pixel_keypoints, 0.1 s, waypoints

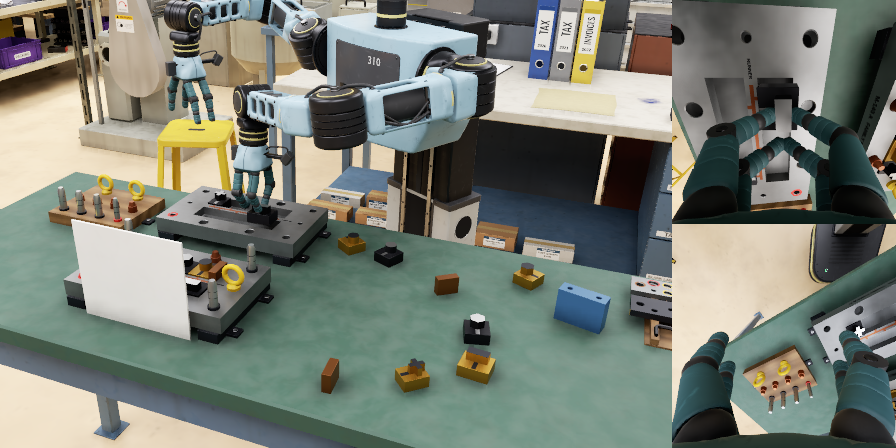R -348 -272 1677, -2 90 44, 62 36 -70, 112, tips 19 -66 131, 19 66 131, -19 66 131, -19 -66 131. L -176 -42 1487, -5 93 36, -37 32 -87, 10, tips 19 12 130, 19 -14 130, -19 -5 129, -19 5 129. Base. Camera 717, 1 -90 -44

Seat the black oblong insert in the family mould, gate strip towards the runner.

R351255499343320499369340499t500500500i500500500m500500500r500500500 L417387500414469503418465498t499484492i500527485m500522486r500477485 B500500500
